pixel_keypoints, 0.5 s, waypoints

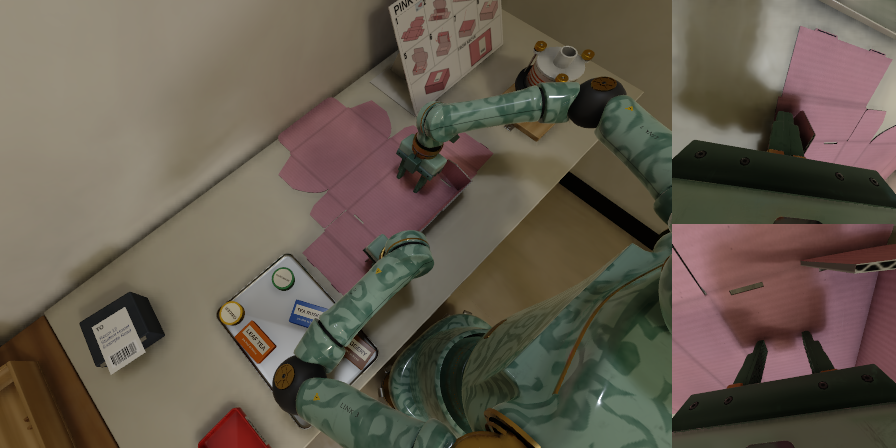R 196 -115 921, -12 51 85, 68 66 -30, 50. L 100 98 821, -15 20 97, -67 -74 5, 0. Base. Camera 827, -3 -39 -92

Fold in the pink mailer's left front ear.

R586392508561424509582451506 L553503529538516525543525524 B500500500
